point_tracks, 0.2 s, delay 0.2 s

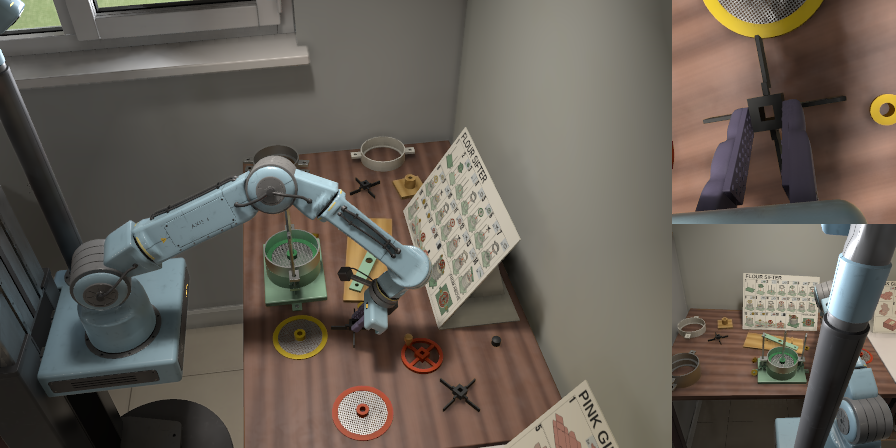R 47 208 1397, -54 61 57, 3 -67 74, 21. Camera 1153, -4 -75 -67
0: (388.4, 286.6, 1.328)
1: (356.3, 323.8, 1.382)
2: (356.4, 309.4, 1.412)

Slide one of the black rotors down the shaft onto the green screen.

0: (372.7, 240.7, 1.287)
1: (340.4, 274.4, 1.355)
2: (341.8, 267.6, 1.370)
